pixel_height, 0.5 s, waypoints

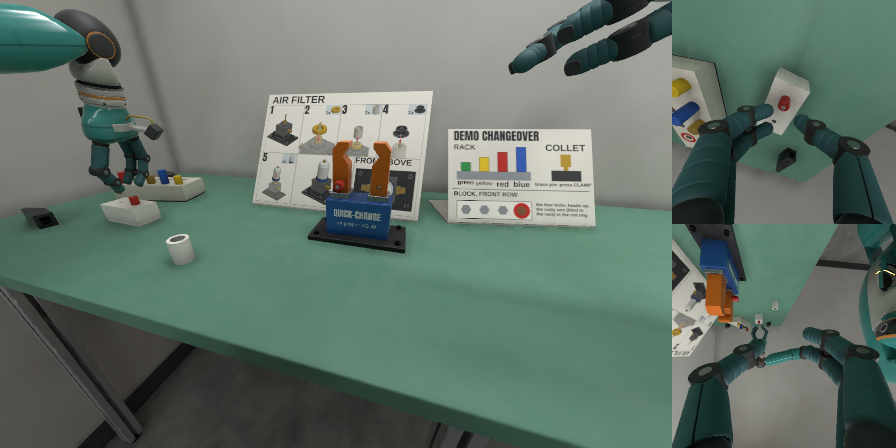R 178 -48 225, -83 55 7, -9 0 -100, 42, tips 0 -30 146, 12 29 147, -12 29 147. L -434 125 460, -23 97 10, 3 12 -99, 22, tips 0 20 145, 12 -20 146, -12 -20 146. Base. Head 30 26. Camera 216, 0 43 90, 100 0 0

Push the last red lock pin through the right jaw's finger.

R556049263499501500499t500500500i500501500m500500500 L131196059500500500494t500499500i500500500m500500500 B500500500
